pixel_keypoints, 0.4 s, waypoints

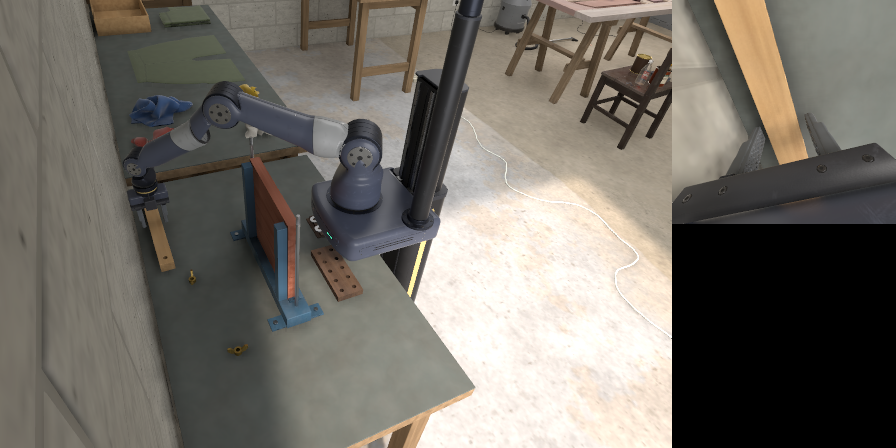R -578 -12 1452, -7 74 67, 89 -25 37, 56. Base. Camera 1789, 7 -74 -67

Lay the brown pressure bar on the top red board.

R312456509 B500500500
